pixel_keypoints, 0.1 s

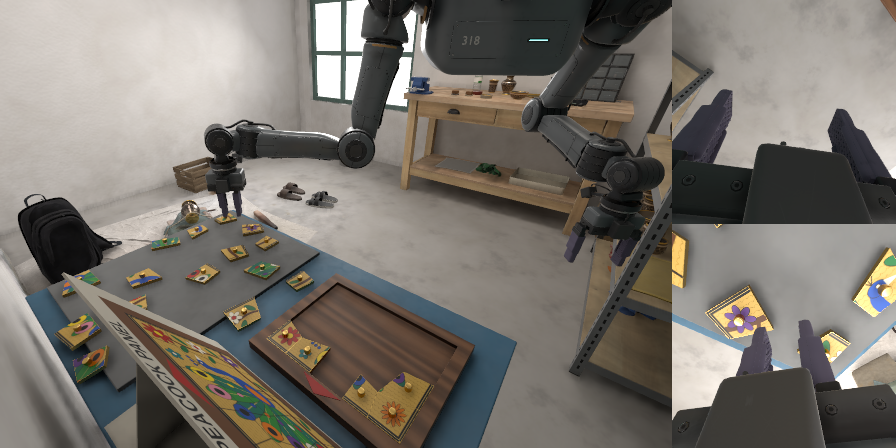R -302 -37 921, 0 87 49, -100 3 -4, 29. L 616 80 758, 0 87 49, -99 -7 12, 94. Base. Camera 496, 0 -87 -49

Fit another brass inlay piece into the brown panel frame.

R382414534397470535381473529 L776482500 B500500500
